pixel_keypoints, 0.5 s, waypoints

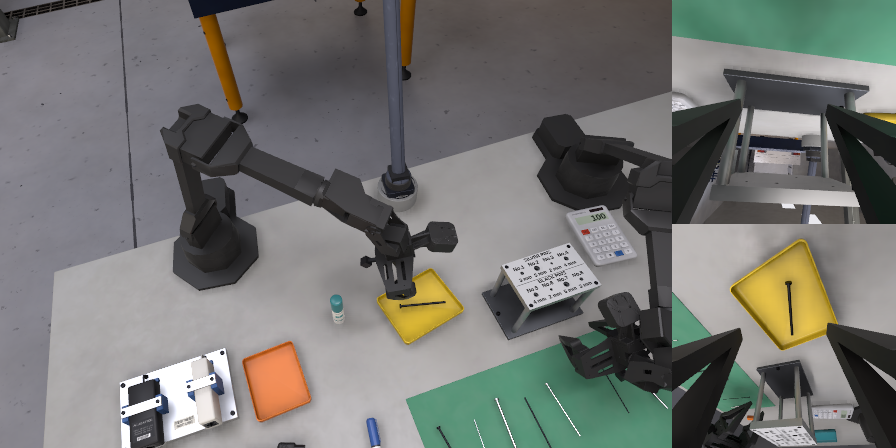R 130 110 860, 30 57 76, -4 -79 61, 66. L 462 205 848, -19 -12 97, -93 35 -14, 66. Camera 905, -7 -57 -82

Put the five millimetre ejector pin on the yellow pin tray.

done
